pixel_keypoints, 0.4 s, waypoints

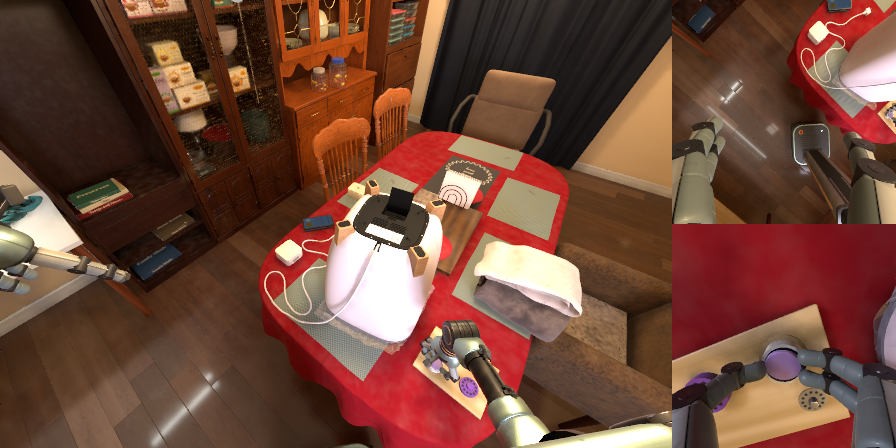R 319 447 828, 0 70 71, -50 -61 61, 30, tips 0 -26 130, 12 21 130, -12 22 131. L -407 82 394, 4 50 87, 100 -6 -1, 126, tips 0 75 145, 12 -74 147, -12 -74 147. Base. Camera 929, 0 -70 -71

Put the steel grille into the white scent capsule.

R609686500605719496591694503t500497500i500506500m500505500 L140528500281575500188583500 B500500500
